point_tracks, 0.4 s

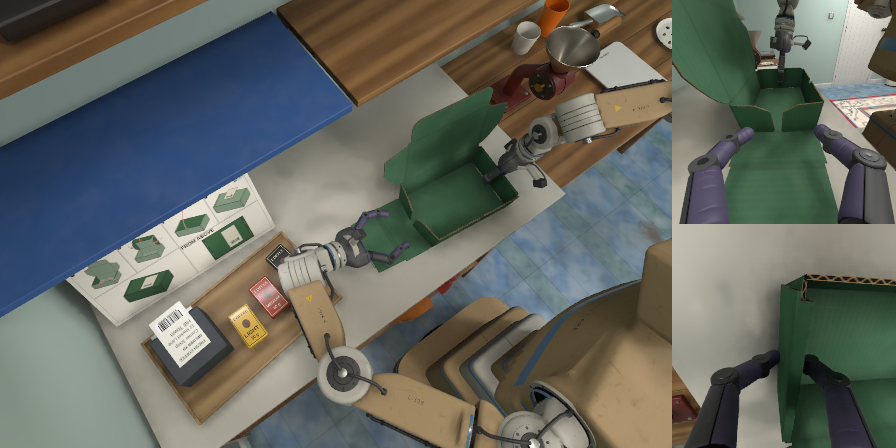R 392 -115 1126, -19 32 93, -86 40 -31, 5, tips 0 -12 145, 0 10 146. L 131 14 1023, 84 -33 43, 48 81 -33, 70, tips 0 43 146, 0 -43 147. Base. Camera 1874, 0 -38 -93
0: (518.7, 155.3, 1.014)
1: (495.2, 175.4, 1.130)
2: (487.7, 179.1, 1.122)
3: (0.000, -0.012, 0.145)
4: (0.000, 0.010, 0.146)
10: (349.0, 247.9, 0.972)
11: (403.2, 245.6, 1.008)
12: (382.5, 213.5, 1.038)
13: (0.000, 0.043, 0.146)
14: (0.000, -0.043, 0.147)
base: (0.000, 0.000, 0.000)

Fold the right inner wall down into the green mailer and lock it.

0: (518.7, 155.4, 1.014)
1: (494.4, 175.8, 1.129)
2: (488.4, 178.8, 1.123)
3: (0.000, -0.007, 0.143)
4: (0.000, 0.005, 0.144)
10: (349.1, 247.8, 0.972)
11: (410.0, 256.1, 0.999)
12: (376.3, 203.8, 1.047)
13: (0.000, 0.090, 0.135)
14: (0.000, -0.089, 0.137)
